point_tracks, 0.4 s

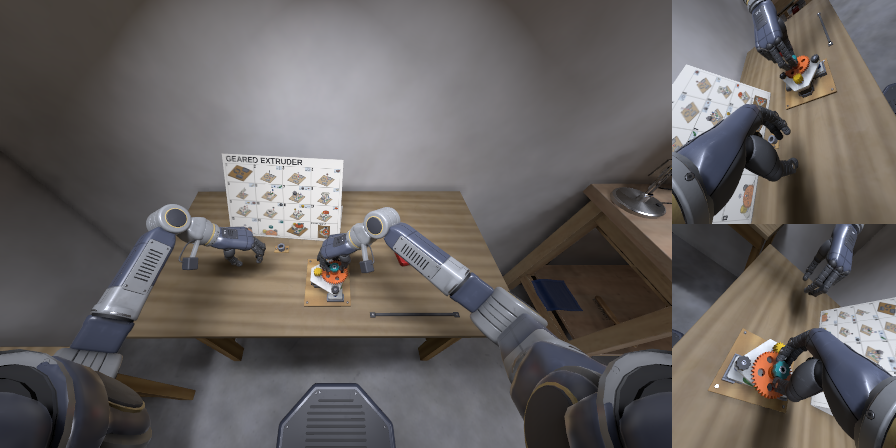R -4 131 715, 1 64 77, -99 -9 9, 23, tips 14 28 124, 24 65 125, 6 66 125, -10 40 61, -21 40 55. L -259 107 699, 0 64 77, -94 27 -23, 39, tips 15 -20 124, 24 -74 125, 6 -73 125, -10 -40 66, -22 -39 60. Base. Head 0 50. Camera 733, 0 -64 -77
0: (333.1, 243.2, 0.623)
1: (340.8, 266.8, 0.713)
2: (326.8, 265.3, 0.717)
3: (0.014, 0.028, 0.124)
4: (0.024, 0.065, 0.125)
5: (0.006, 0.066, 0.125)
6: (-0.010, 0.040, 0.061)
7: (-0.021, 0.040, 0.055)
10: (234.5, 234.8, 0.606)
11: (237.5, 262.1, 0.692)
12: (257.7, 256.1, 0.705)
13: (0.015, -0.020, 0.124)
14: (0.024, -0.074, 0.125)
15: (0.006, -0.073, 0.125)
16: (-0.010, -0.040, 0.066)
17: (-0.022, -0.039, 0.060)
base: (0.000, 0.000, 0.000)
head: (0.000, 0.873)

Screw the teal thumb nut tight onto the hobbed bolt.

0: (333.2, 242.4, 0.623)
1: (336.0, 268.7, 0.708)
2: (331.0, 261.9, 0.723)
3: (0.017, 0.039, 0.121)
4: (0.023, 0.061, 0.124)
5: (0.006, 0.061, 0.123)
6: (-0.010, 0.041, 0.057)
7: (-0.021, 0.040, 0.052)
10: (234.4, 234.8, 0.606)
11: (237.4, 262.1, 0.692)
12: (257.6, 256.1, 0.706)
17: (-0.021, -0.039, 0.059)
